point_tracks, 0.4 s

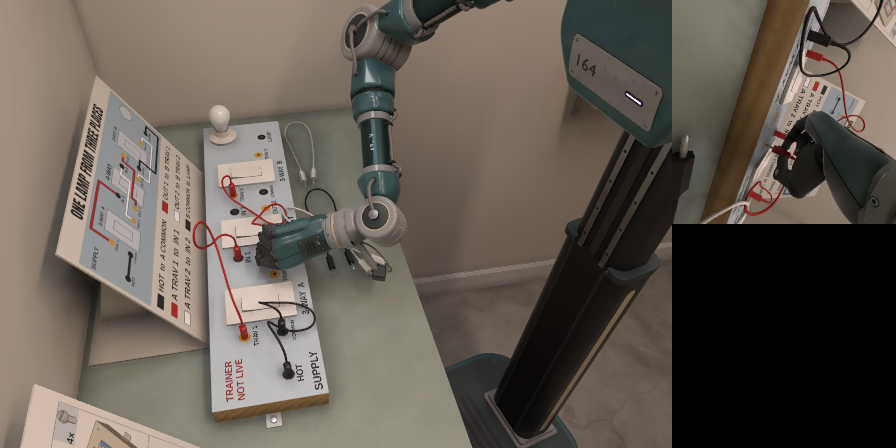R -122 29 968, -65 -20 73, -69 56 -46, 0, tips 18 35 106, 19 56 109, 7 44 64, -10 42 57, -22 41 52. Base. Camera 787, 1 -69 -72
0: (307.4, 255.7, 0.880)
1: (269.8, 236.1, 0.973)
2: (261.3, 242.6, 0.963)
3: (0.018, 0.035, 0.106)
4: (0.019, 0.056, 0.109)
5: (0.007, 0.044, 0.064)
6: (-0.010, 0.042, 0.057)
7: (-0.022, 0.041, 0.052)
base: (0.000, 0.000, 0.000)

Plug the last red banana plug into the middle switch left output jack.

0: (309.2, 258.5, 0.886)
1: (271.6, 238.7, 0.978)
2: (263.2, 245.2, 0.969)
3: (0.019, 0.049, 0.099)
4: (0.022, 0.041, 0.099)
5: (0.007, 0.045, 0.063)
6: (-0.010, 0.043, 0.056)
7: (-0.022, 0.042, 0.051)
